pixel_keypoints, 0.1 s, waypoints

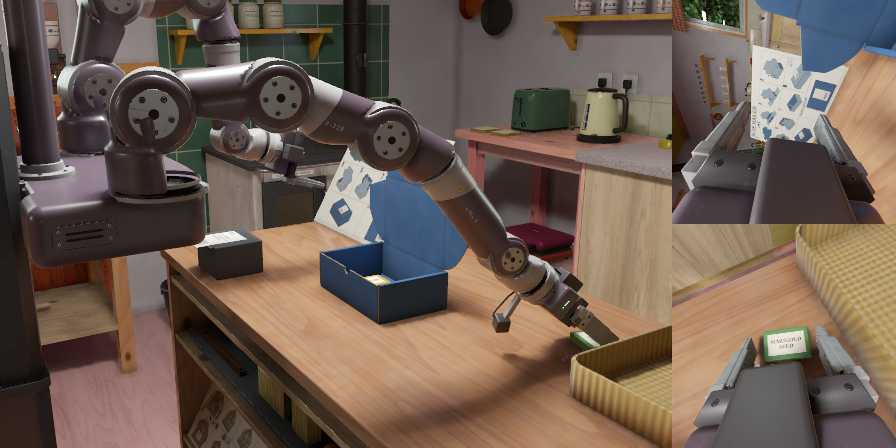R 421 173 1174, 74 57 35, 25 25 -93, 86. L -28 -136 1521, 81 15 57, -25 96 11, 94. Base. Camera 516, -1 -96 -26

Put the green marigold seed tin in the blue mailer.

R706605503733645502770683503 L439386500480442500493365500 B500500500
